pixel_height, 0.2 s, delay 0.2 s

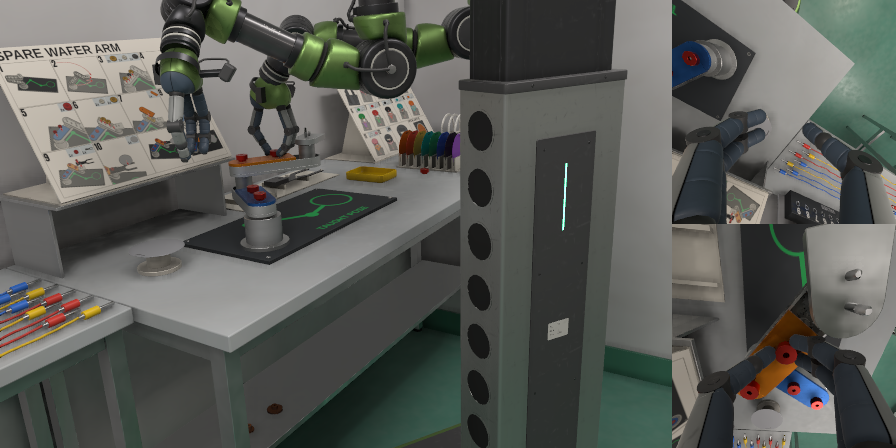R -145 241 1328, 0 100 0, 91 0 -42, 16, tips 0 -17 144, 12 15 146, -12 18 146. L -243 172 995, 0 100 0, -11 0 -99, 40, tips 0 29 146, 12 -28 146, -12 -28 146. Base. Camera 403, -2 30 95, 100 6 0

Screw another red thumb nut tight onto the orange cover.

R274148162500563500485t500504499i500495497m500495499 L190147231500500500501t500499500i500500500m500500500 B500500500
